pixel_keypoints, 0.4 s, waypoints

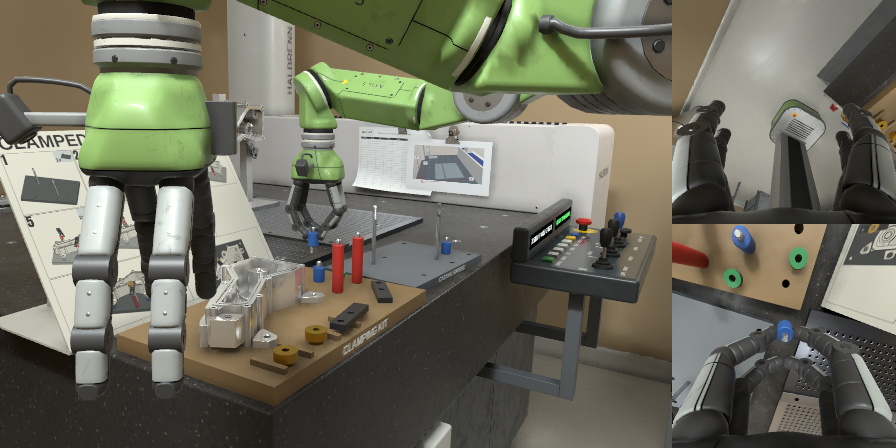R -34 12 1057, -2 98 20, -96 -7 27, 12, tips 18 -13 146, 18 16 146, -18 4 142, -18 -6 142. L -110 59 363, -2 98 20, -9 -20 98, 126, tips 18 74 147, 18 -74 147, -18 -74 147, -18 74 147. Base. Camera 1157, 2 -98 -20

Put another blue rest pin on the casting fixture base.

R511392559515484560505483556t500522489i500468483m500479488r500521488 L318349502 B500500500
